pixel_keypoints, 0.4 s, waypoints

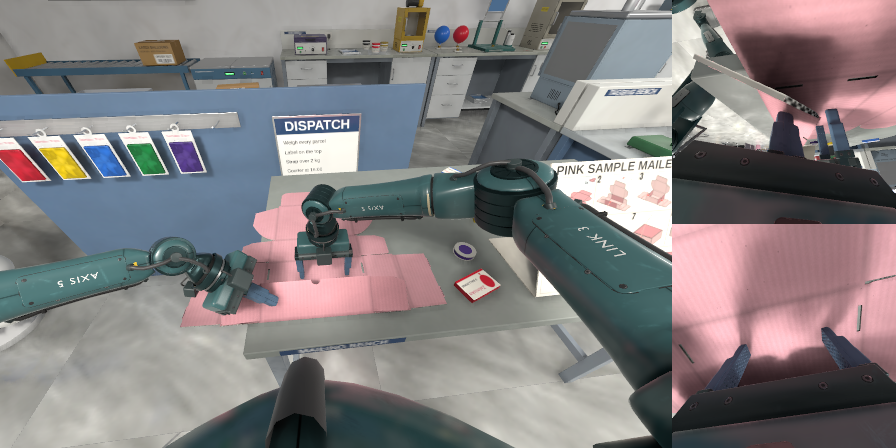R -28 117 622, 0 74 67, 100 -6 7, 100. L -139 162 533, 65 53 55, 17 -80 57, 0. Base. Head -6 42. Camera 1317, 0 -74 -67

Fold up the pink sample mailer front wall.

R486523511463577508513570509 L375576417432605435428620434 B500500500
